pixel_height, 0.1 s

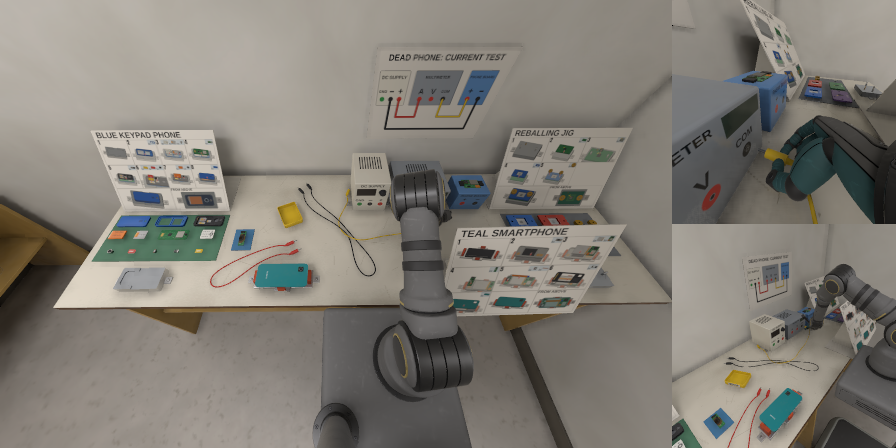R 380 704 541, 4 75 66, 100 0 -7, 2, tips 16 27 90, 15 47 92, 5 38 53. Base. Camera 737, 0 82 57, 100 0 0

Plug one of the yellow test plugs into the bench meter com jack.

R434212033494501500498t501509497i502492494m500500500 B500500500
